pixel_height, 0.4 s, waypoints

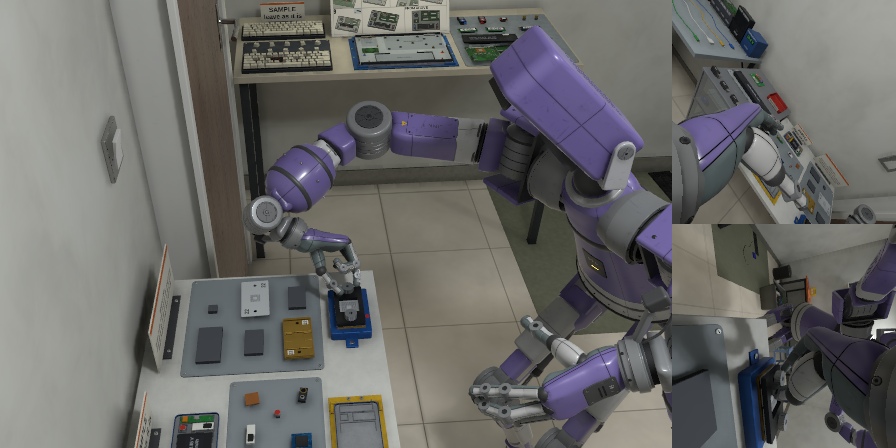R 14 981 1020, 42 71 -57, 84 -5 55, 12, tips 15 28 124, 15 68 125, 6 43 74, -10 40 66. L 207 687 581, -65 31 69, 62 -31 72, 96, tips 15 12 123, 21 -106 124, 4 -106 125, -13 -107 122. Base. Camera 1029, 0 63 78, 100 1 0

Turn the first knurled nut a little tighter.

R346284048500500500488t503526490i504475491m500500497r500500497 L504357342 B500500500
